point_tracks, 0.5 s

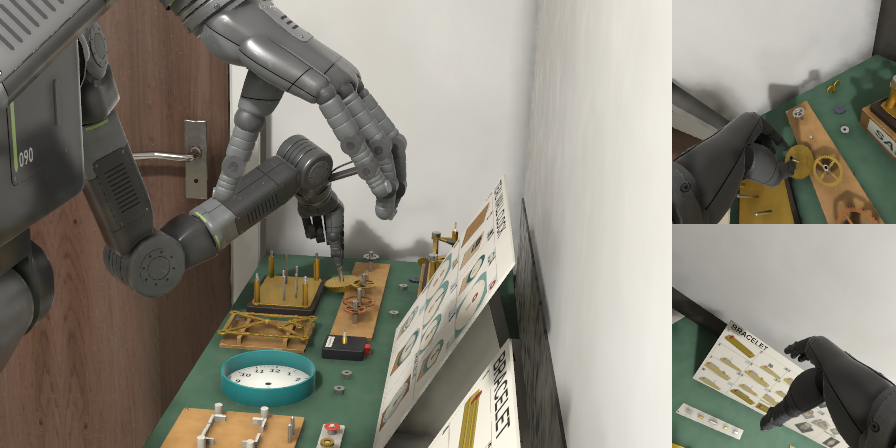R -22 -23 738, -2 96 29, 99 6 -12, 96, tips 15 -12 123, 21 106 124, 4 106 125, -13 107 122, -28 104 102. L 5 56 1785, 17 95 26, -8 28 -96, 8, tips 15 -31 124, 15 -64 125, 6 -44 74, -10 -40 66, -22 -40 60. Base. Camera 621, 2 -96 -28
0: (307.1, 20.6, 0.703)
1: (225.6, 185.9, 0.744)
2: (385.4, 194.8, 0.731)
3: (0.015, -0.012, 0.123)
4: (0.021, 0.106, 0.124)
5: (0.004, 0.106, 0.125)
6: (-0.013, 0.107, 0.122)
7: (-0.028, 0.104, 0.102)
10: (326.1, 188.7, 1.754)
11: (337.2, 257.5, 1.772)
12: (338.5, 252.5, 1.799)
13: (0.015, -0.031, 0.124)
14: (0.015, -0.064, 0.125)
15: (0.006, -0.044, 0.074)
16: (-0.010, -0.040, 0.066)
17: (-0.022, -0.040, 0.060)
base: (0.000, 0.000, 0.000)

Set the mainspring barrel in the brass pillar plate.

0: (306.7, 20.5, 0.703)
1: (225.4, 186.0, 0.744)
2: (385.2, 194.7, 0.730)
10: (326.9, 201.1, 1.760)
11: (338.0, 269.6, 1.778)
12: (339.3, 264.3, 1.805)
14: (0.015, -0.063, 0.125)
15: (0.006, -0.043, 0.074)
